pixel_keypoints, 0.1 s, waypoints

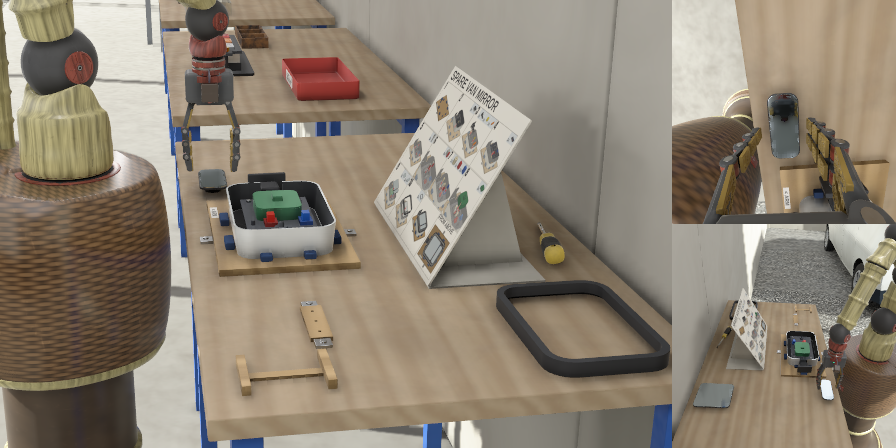R -246 -125 2146, -1 94 33, 99 -4 13, 72. Base. Camera 658, 1 -94 -33

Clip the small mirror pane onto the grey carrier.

R375315499 B500501500
